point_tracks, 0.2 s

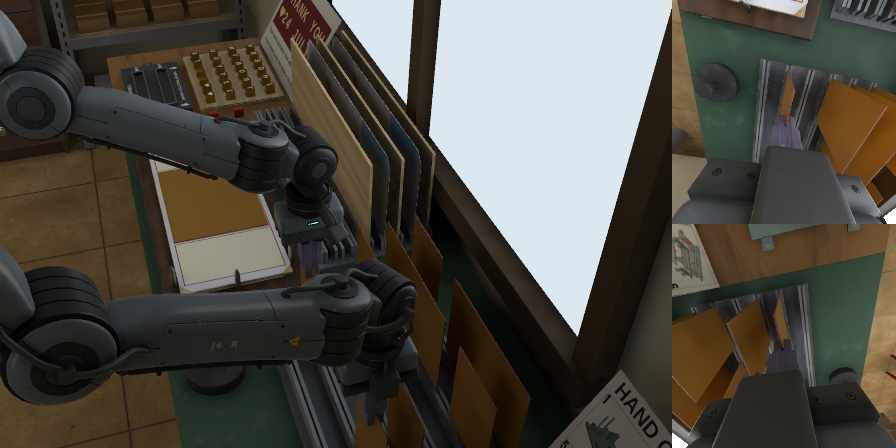R 47 242 1030, 0 77 64, -95 19 -23, 1. L -40 67 1243, 0 77 63, 95 -19 23, 1. Base. Camera 1021, 0 -77 -64
0: (374.3, 347.8, 0.954)
1: (378.7, 407.7, 1.033)
2: (363.4, 411.6, 1.028)
10: (307.5, 205.3, 1.167)
11: (315.8, 264.2, 1.246)
12: (302.6, 267.0, 1.241)
base: (0.000, 0.000, 0.000)

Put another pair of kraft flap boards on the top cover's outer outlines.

0: (374.1, 347.7, 0.954)
1: (378.0, 407.8, 1.032)
2: (363.5, 411.5, 1.028)
10: (307.3, 205.1, 1.167)
11: (315.2, 264.1, 1.245)
12: (302.9, 266.7, 1.241)
